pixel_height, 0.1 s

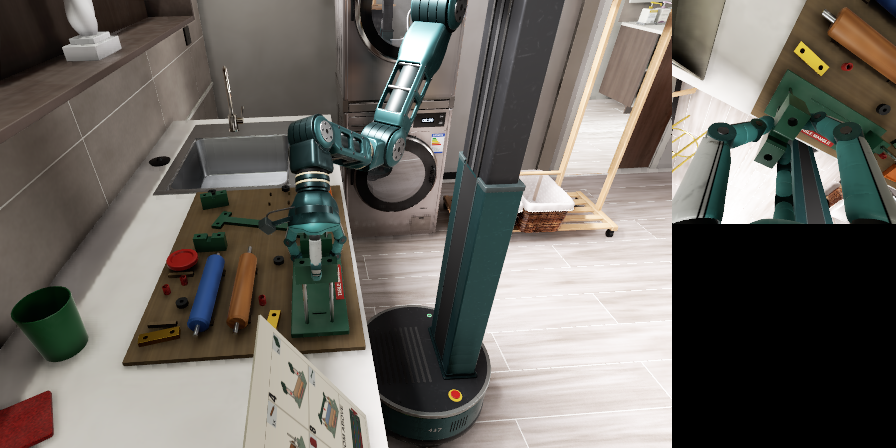R -47 497 596, -1 100 -6, -7 6 100, 33, tips 0 -21 152, 23 13 153, -23 13 152. Base. Camera 672, -1 56 83, 100 2 0

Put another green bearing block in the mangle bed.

R316272157500500500485t500520489i491495497m509495496 B500500500
